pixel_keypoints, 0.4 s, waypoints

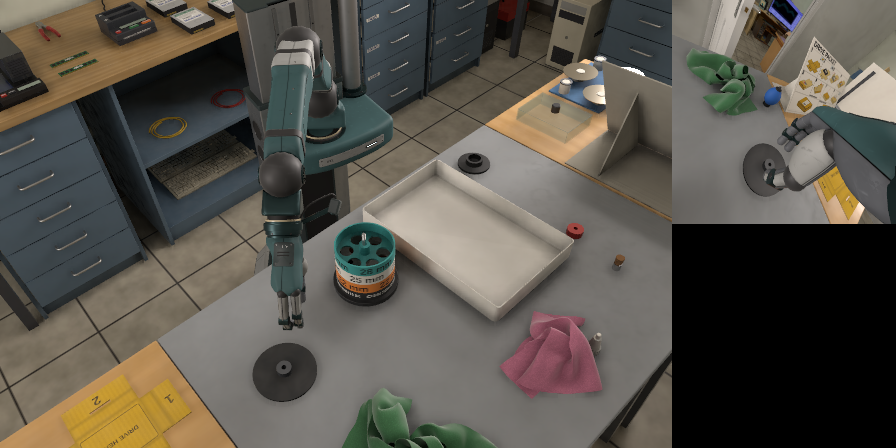R -66 149 989, 10 75 65, -10 66 -75, 41, tips 16 19 124, 21 75 125, 4 75 126. Base. Camera 930, -7 -70 -71

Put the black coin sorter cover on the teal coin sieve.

R434637511446676514441717522t500500500i500501500 B500500500
